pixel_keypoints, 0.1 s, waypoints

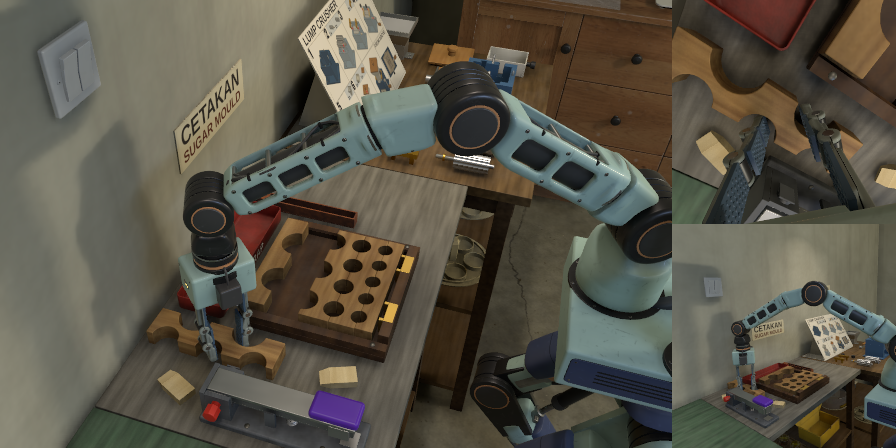R -174 186 1078, -2 76 65, 87 -30 39, 40. Base. Camera 881, 3 -76 -65

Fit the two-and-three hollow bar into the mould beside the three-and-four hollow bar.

R384594501378680504402666497 B500500500
